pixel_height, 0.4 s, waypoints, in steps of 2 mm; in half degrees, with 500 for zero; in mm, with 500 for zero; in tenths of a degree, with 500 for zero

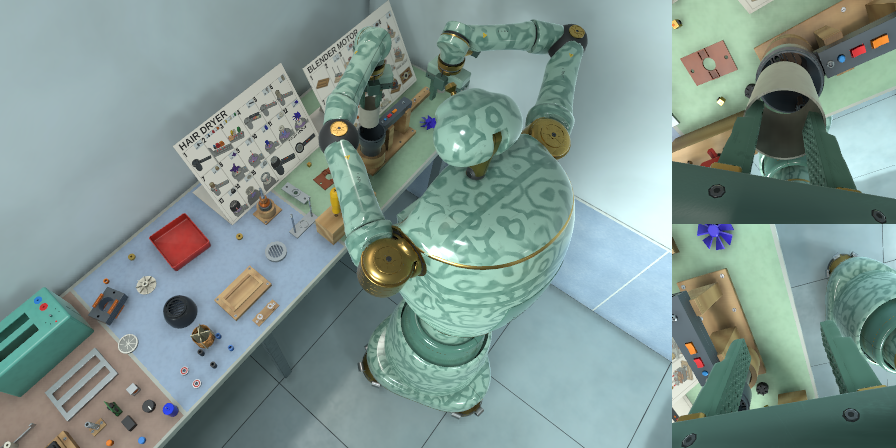R 269 983 975, 0 100 0, 73 0 -68, 58. L 60 980 964, -1 100 0, 99 1 16, 33. Base. Camera 2029, -3 86 50, 100 4 0

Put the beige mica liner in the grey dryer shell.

R441100523500500500500 L369104525500500500502 B496499500
